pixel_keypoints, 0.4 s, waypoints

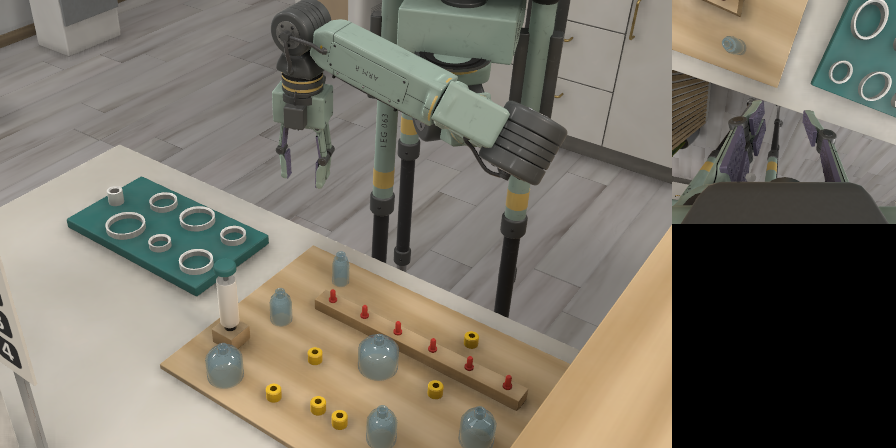R -52 -89 1376, -1 81 59, -96 -17 23, 49. Camera 883, 0 -81 -58

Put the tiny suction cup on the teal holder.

R503424465522524466485514466
